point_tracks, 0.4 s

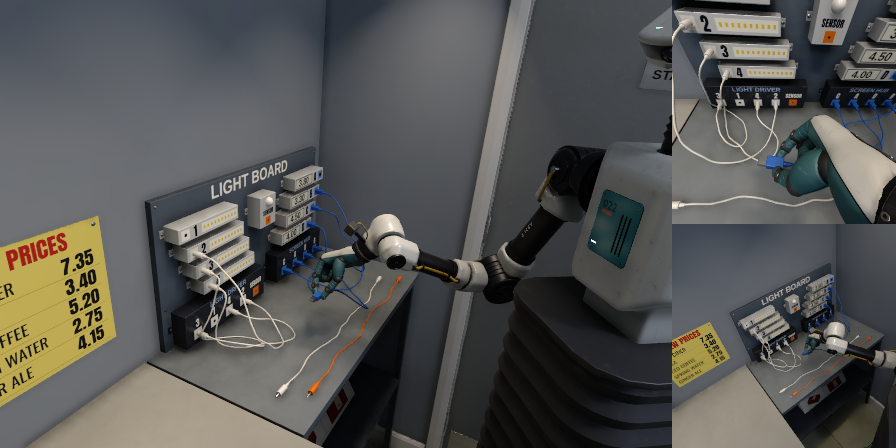R -37 168 1081, -40 92 -5, -68 -26 69, 3, tips 15 35 124, 19 59 125, 7 45 62, -10 43 56, -22 42 51. Base. Camera 701, 6 -92 -38
0: (339.3, 246.4, 1.087)
1: (322.8, 292.8, 1.074)
2: (316.9, 289.4, 1.089)
3: (0.015, 0.035, 0.124)
4: (0.019, 0.059, 0.125)
5: (0.007, 0.045, 0.062)
6: (-0.010, 0.043, 0.056)
7: (-0.022, 0.042, 0.051)
base: (0.000, 0.000, 0.000)

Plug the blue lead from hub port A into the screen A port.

0: (350.8, 219.2, 1.141)
1: (330.6, 260.5, 1.148)
2: (327.8, 257.4, 1.166)
3: (0.020, 0.062, 0.111)
4: (0.021, 0.031, 0.111)
6: (-0.011, 0.043, 0.056)
7: (-0.021, 0.042, 0.051)
